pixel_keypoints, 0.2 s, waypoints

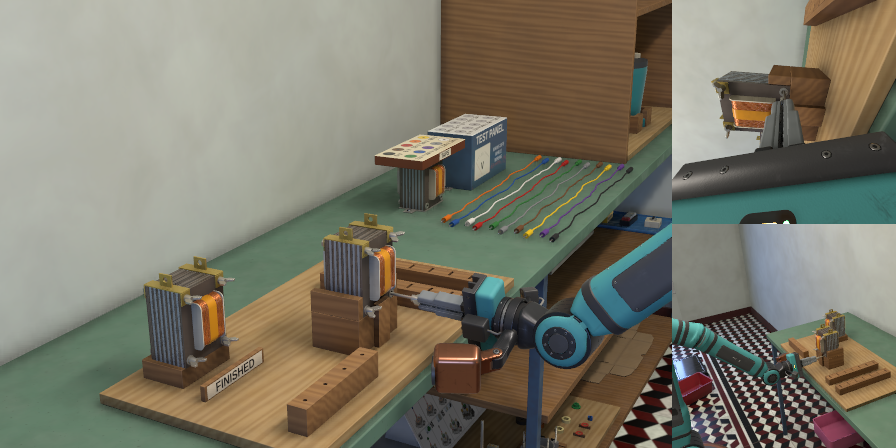R 140 118 1448, -85 -16 50, 17 82 54, 2. Base. Camera 653, -3 -95 -31

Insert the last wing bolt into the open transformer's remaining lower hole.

R645633510573602510574614508 B500500500
